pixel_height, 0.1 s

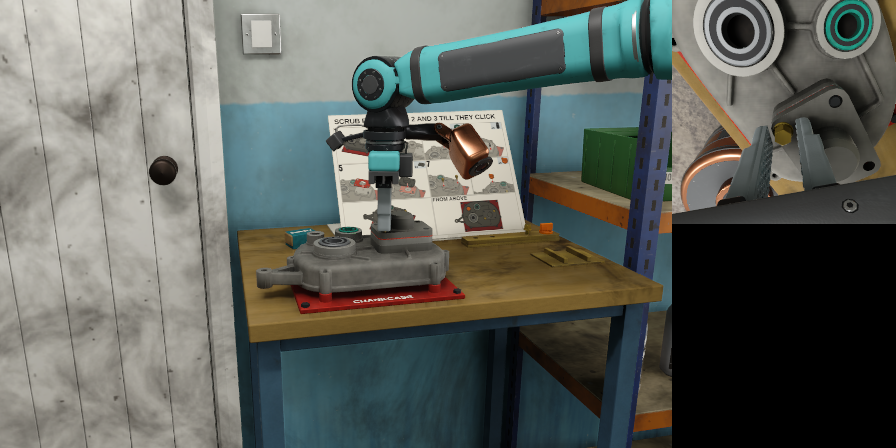R 77 243 941, 0 100 0, 12 1 99, 22. Camera 360, 0 25 97, 100 2 0

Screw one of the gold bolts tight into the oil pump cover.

R383220118501423500500
